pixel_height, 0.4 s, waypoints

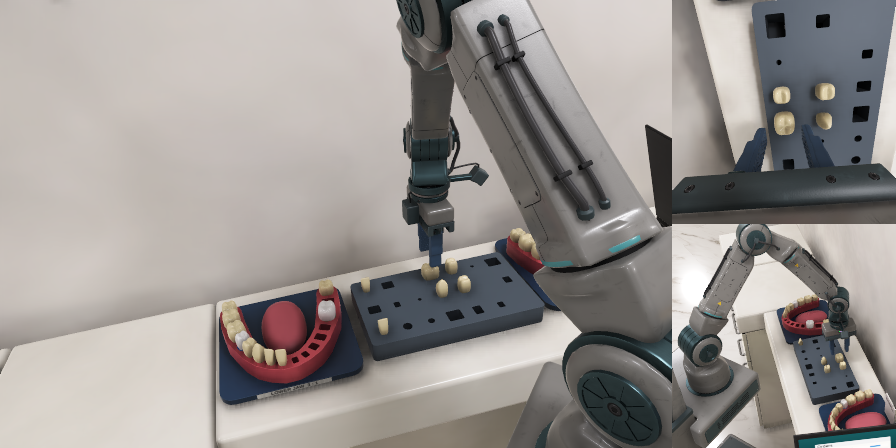R 113 536 754, 0 100 1, 20 1 -98, 42. Base. Camera 627, -6 52 85, 99 11 0

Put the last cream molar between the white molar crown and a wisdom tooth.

R429268051500500500500 B500500500
